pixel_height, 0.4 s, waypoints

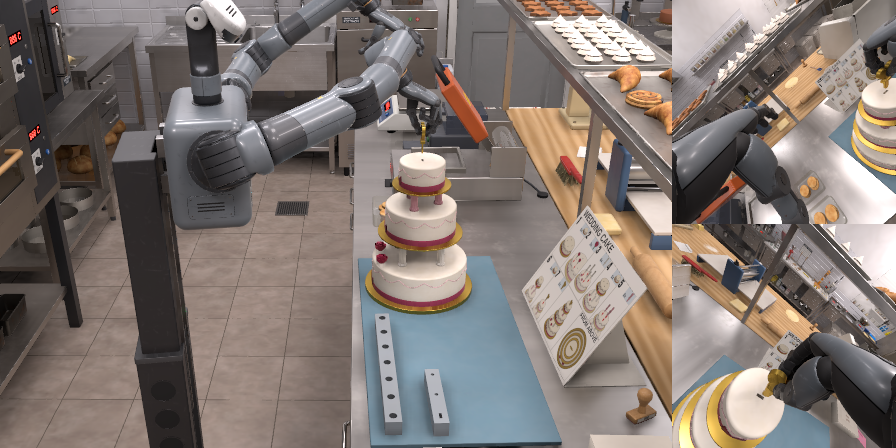R 212 663 1858, 1 100 -1, 100 -1 0, 3, tips 17 36 123, 24 56 125, 6 56 124, -13 42 56. L 147 549 2159, 0 100 0, -99 0 16, 96, tips 17 37 106, 32 -130 106, 6 -131 107, -20 -130 104. Base. Camera 1138, -1 45 89, 100 2 0

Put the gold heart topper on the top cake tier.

R423132466501500500497t502515495i499492497m500492496r500499500 L390055590t500500500i500500500m500500500r500500500 B500500500
